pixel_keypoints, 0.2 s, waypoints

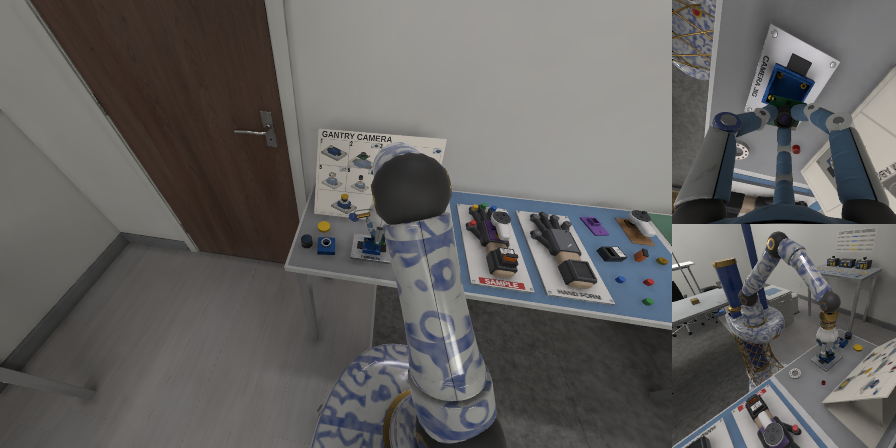R 136 39 833, 0 65 76, 27 -73 63, 19, tips 0 -17 146, 15 9 146, -16 9 146. Base. Camera 726, 0 -65 -76

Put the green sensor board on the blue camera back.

R542481508535524513539516501t500509496i490494495m511493494 B500500500
